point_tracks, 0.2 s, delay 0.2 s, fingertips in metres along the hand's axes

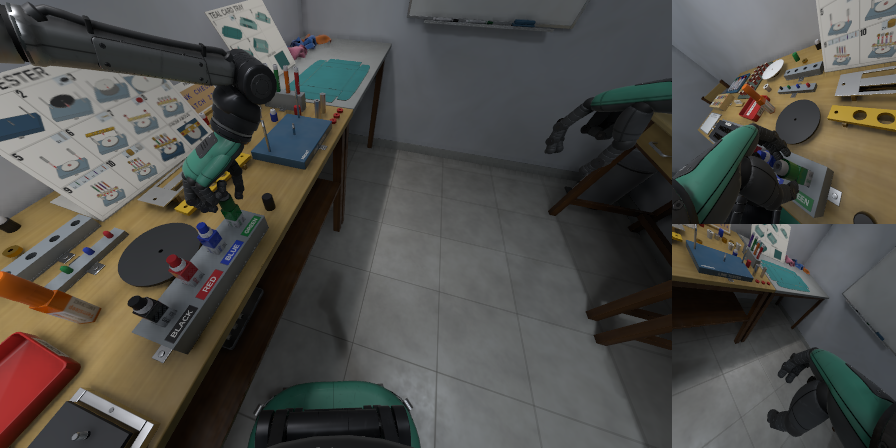R 409 -118 389, -1 63 78, -23 -76 61, 47, tips 15 16 125, 24 77 125, 6 78 125, -9 41 66, -21 39 60. L -217 -50 438, 0 63 78, 84 -42 34, 36, tips 15 -22 124, 23 -72 125, 6 -72 126, -10 -40 66, -21 -39 60. Base. Camera 427, 1 -63 -78
0: (645.9, 76.2, 0.296)
1: (588.7, 166.5, 0.369)
2: (555.0, 144.4, 0.410)
3 thumb: (0.015, 0.016, 0.125)
4 index: (0.024, 0.077, 0.125)
5 middle: (0.006, 0.078, 0.125)
6 ring: (-0.009, 0.041, 0.066)
7 little: (-0.021, 0.039, 0.060)
10: (193.7, 141.5, 0.345)
11: (237.7, 192.2, 0.448)
12: (208.9, 203.0, 0.429)
13 thumb: (0.015, -0.022, 0.124)
14 index: (0.023, -0.072, 0.125)
15 middle: (0.006, -0.072, 0.126)
16 ring: (-0.010, -0.040, 0.066)
17 little: (-0.021, -0.039, 0.060)
base: (0.000, 0.000, 0.000)

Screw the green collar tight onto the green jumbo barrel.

0: (645.8, 76.2, 0.296)
1: (588.6, 166.5, 0.369)
2: (555.0, 144.4, 0.410)
3 thumb: (0.015, 0.015, 0.125)
5 middle: (0.006, 0.077, 0.125)
6 ring: (-0.009, 0.041, 0.067)
10: (194.8, 141.7, 0.344)
11: (237.0, 193.1, 0.446)
12: (211.5, 202.7, 0.429)
13 thumb: (0.015, -0.027, 0.124)
14 index: (0.023, -0.068, 0.125)
15 middle: (0.006, -0.066, 0.125)
